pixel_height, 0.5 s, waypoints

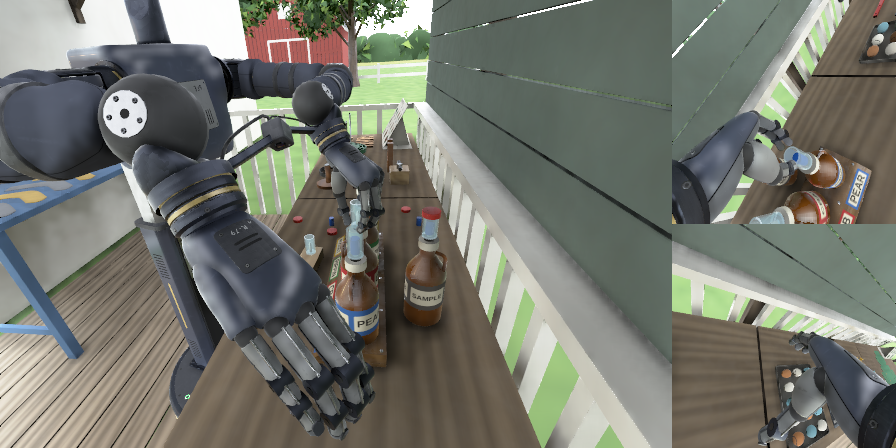R -51 236 192, 0 100 0, 76 0 -65, 96, tips 15 -26 115, 21 120 115, 4 120 116, -13 121 113, -28 116 93. L 19 269 497, -2 100 -2, -75 0 67, 22, tips 15 -28 125, 24 -65 126, 7 -65 126, -10 -40 63, -22 -39 57. Base. Camera 583, -3 48 88, 100 6 0

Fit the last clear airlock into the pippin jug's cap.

R295351347t500500500r500500500l500501499 L352210331500504500501t500501500i499498500m500498500r500500502l501500501 B500500500
